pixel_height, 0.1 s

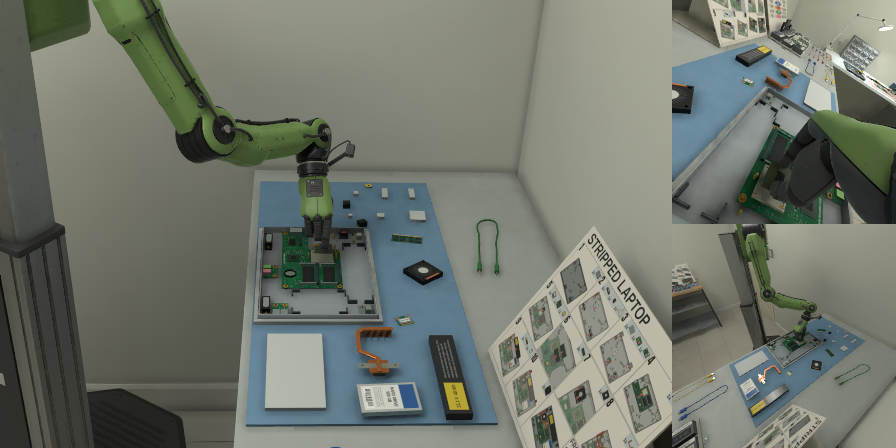R 9 924 1543, 9 100 -1, 3 -1 -100, 10, tips 15 30 124, 15 65 125, 7 45 65, -10 42 57. Base. Camera 978, 2 49 87, 100 -4 0

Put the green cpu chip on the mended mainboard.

R323242052501500500490t501508498i501493498m500500500r500499501 B500500500
